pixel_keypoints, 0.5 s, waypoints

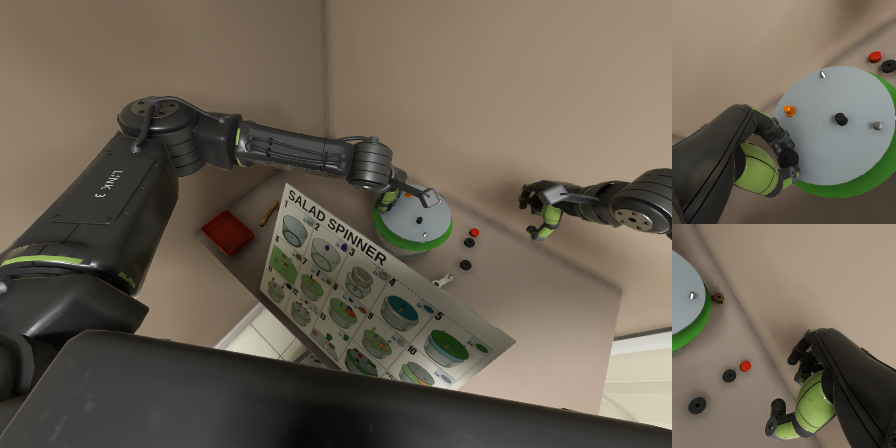R 407 -8 534, 0 56 83, 15 -82 55, 30, tips 16 16 107, 16 77 108, 6 44 75, -10 40 66, -21 40 59. L 121 -46 590, -1 55 83, -56 69 -46, 18, tips 16 -31 124, 24 -64 125, 6 -64 125, -10 -40 58, -21 -40 53. Base. Head 9 56. Camera 605, 0 -56 -83

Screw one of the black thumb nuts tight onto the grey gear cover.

R729435501689505504683481497t500500499i500500500m500500500r500500500l500500500 L560413500544470513554468488t501481494i498509497m500509497r500500500l500500499 B500500500
